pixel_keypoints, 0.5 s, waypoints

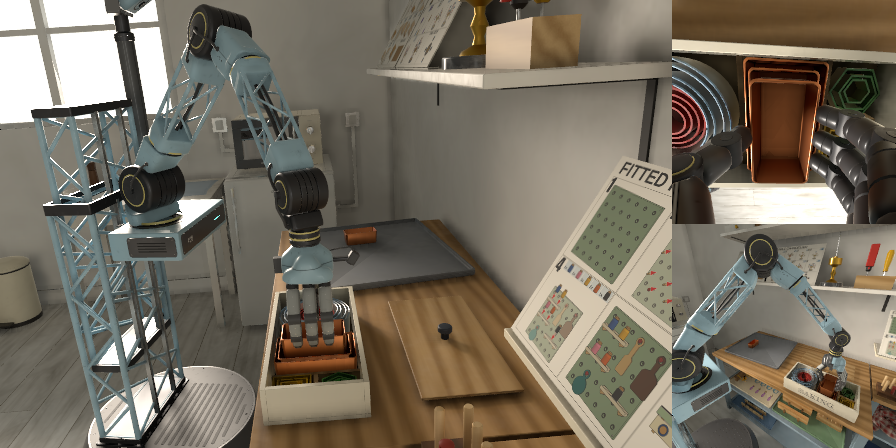R -46 205 1020, 7 96 26, 4 25 -97, 65, tips 0 -47 176, 30 42 178, 0 42 178, -30 42 178. Camera 604, -6 -95 -30

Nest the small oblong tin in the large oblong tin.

R472582507476653499477677514t500506500i500496499m500497499r500496499
